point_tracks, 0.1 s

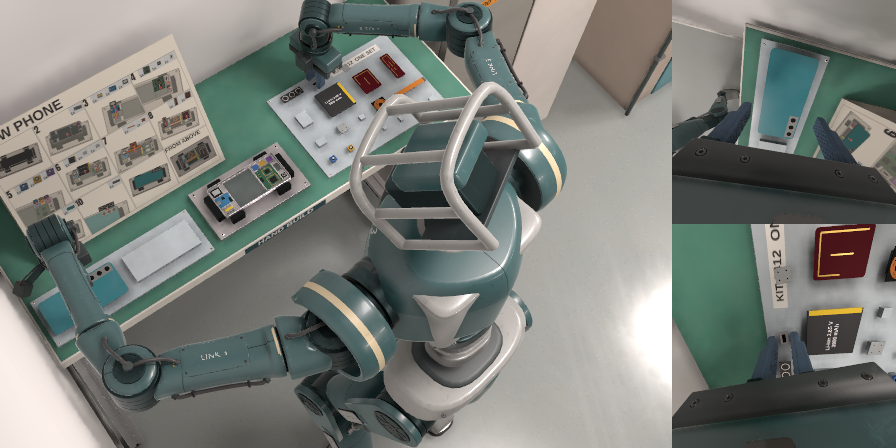R -44 -313 2053, -2 44 90, 72 63 -30, 19. L -482 113 1764, -4 44 90, -59 -73 34, 88. Base. Camera 1725, 4 -44 -90
0: (314.7, 43.5, 1.945)
1: (308.2, 72.2, 2.059)
2: (321.1, 82.9, 2.047)
10: (60.1, 257.4, 1.656)
11: (60.2, 262.2, 1.782)
12: (89.4, 306.0, 1.745)
base: (0.000, 0.000, 0.000)

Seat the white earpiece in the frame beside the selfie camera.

0: (314.7, 44.8, 1.947)
1: (308.5, 73.2, 2.061)
2: (320.8, 84.3, 2.049)
